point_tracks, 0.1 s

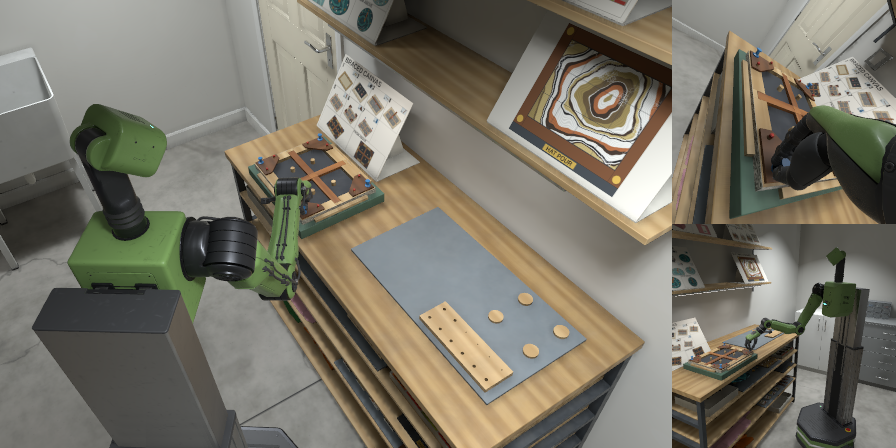R -105 -49 1796, 19 64 75, 3 -76 65, 1, tips 15 36 124, 24 50 125, 6 53 124, -10 42 58. Base. Camera 1294, -6 -72 -70
0: (292.5, 181.1, 1.707)
1: (301.6, 210.0, 1.790)
2: (302.0, 205.1, 1.803)
3: (0.015, 0.036, 0.124)
4: (0.024, 0.050, 0.125)
5: (0.006, 0.053, 0.124)
6: (-0.010, 0.042, 0.058)
base: (0.000, 0.000, 0.000)

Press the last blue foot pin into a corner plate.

0: (292.6, 183.2, 1.712)
1: (301.6, 212.0, 1.795)
2: (302.0, 207.2, 1.808)
3: (0.016, 0.043, 0.122)
4: (0.023, 0.047, 0.124)
5: (0.006, 0.049, 0.123)
6: (-0.010, 0.041, 0.058)
